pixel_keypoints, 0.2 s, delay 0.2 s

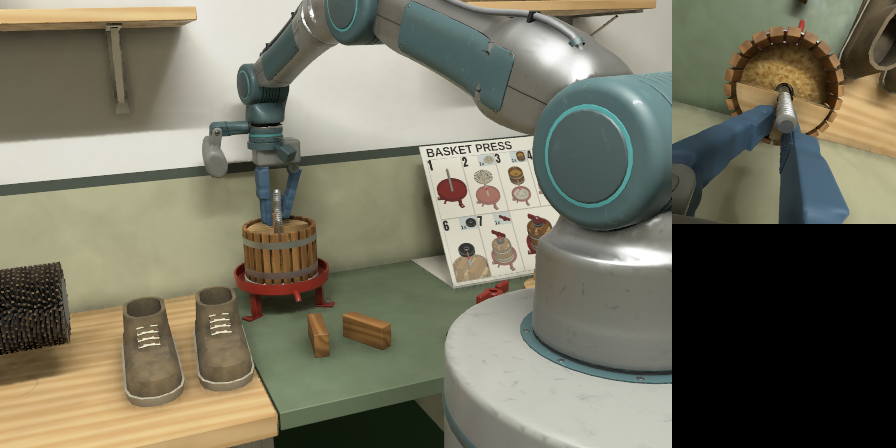R -124 -12 1209, 3 97 26, -94 11 -32, 13. Base. Camera 470, -4 -96 -26

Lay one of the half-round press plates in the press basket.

R431404502440496501430498504 B500500500
